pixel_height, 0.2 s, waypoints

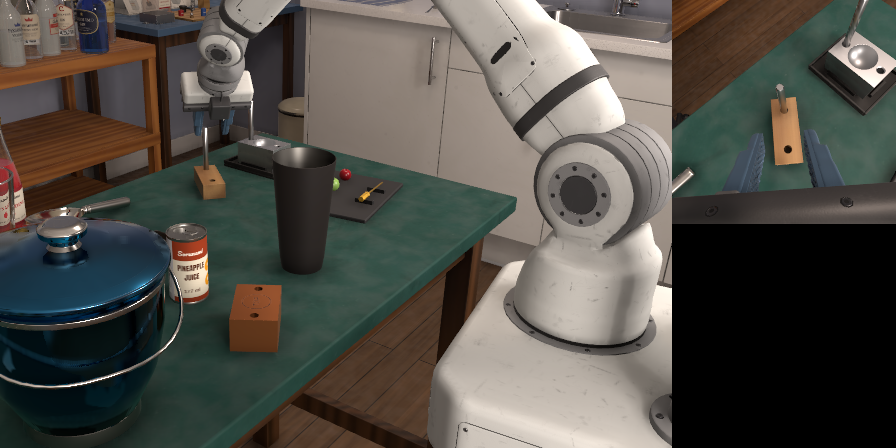R -200 399 1284, -19 80 56, 95 1 31, 36. Base. Camera 530, 2 41 91, 100 -4 0

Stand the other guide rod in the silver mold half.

R209126125500500500500
